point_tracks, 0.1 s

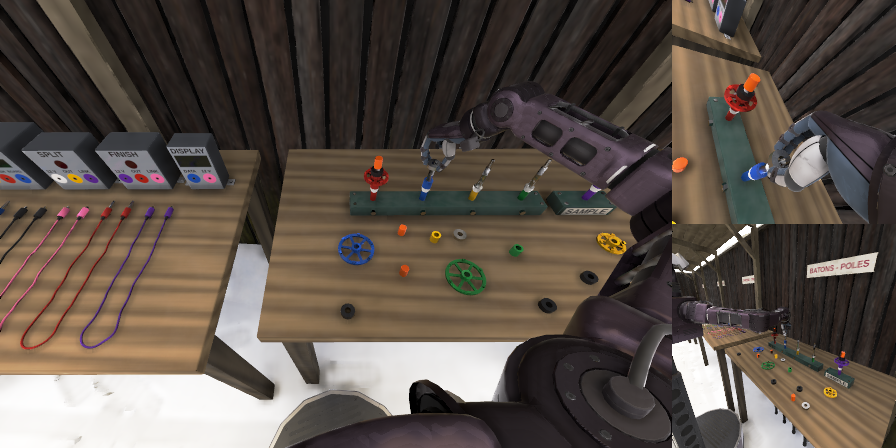R 222 -140 619, 0 61 79, -58 -64 50, 22, tips 12 20 104, 19 53 105, 5 57 105, -9 36 47, -18 35 42. Base. Camera 559, 0 -62 -79
0: (449.5, 113.0, 0.524)
1: (439.1, 166.8, 0.608)
2: (425.2, 157.1, 0.629)
3: (0.012, 0.020, 0.104)
4: (0.019, 0.053, 0.105)
5: (0.005, 0.057, 0.105)
6: (-0.009, 0.036, 0.047)
7: (-0.018, 0.035, 0.042)
base: (0.000, 0.000, 0.000)

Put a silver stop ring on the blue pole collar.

0: (448.5, 115.7, 0.528)
1: (435.9, 167.1, 0.616)
2: (426.9, 160.8, 0.630)
3: (0.013, 0.036, 0.099)
4: (0.018, 0.047, 0.103)
5: (0.005, 0.047, 0.101)
6: (-0.009, 0.036, 0.046)
